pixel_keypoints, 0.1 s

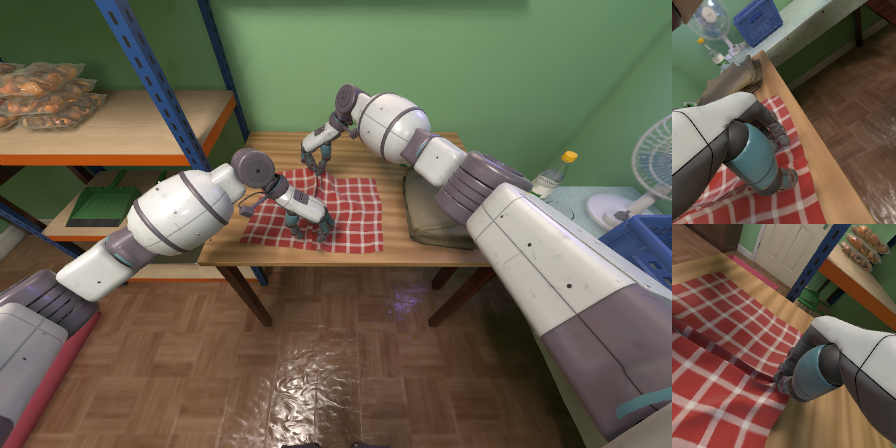R -63 -193 852, 1 62 78, -100 1 0, 0, tips 18 53 153, 30 61 154, 6 68 152. L -76 32 698, -2 62 78, -100 -4 1, 39, tips 21 -28 153, 30 -88 154, 6 -88 155. Base. Head 0 52. Camera 1384, 0 -62 -78

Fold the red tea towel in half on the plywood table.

R479373500t508534484i499476488m501493497 L470475505463515505483516505t500500500i500500501m500500500 B500500500
